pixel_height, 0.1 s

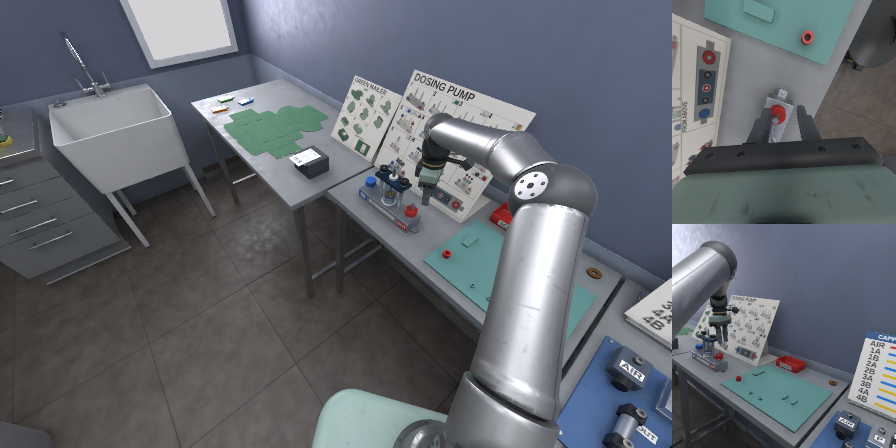R 284 566 629, 10 99 -4, -46 1 -89, 36. Base. Camera 729, 0 74 67, 100 0 0

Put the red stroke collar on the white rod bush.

R436212132496468492503 B500500500
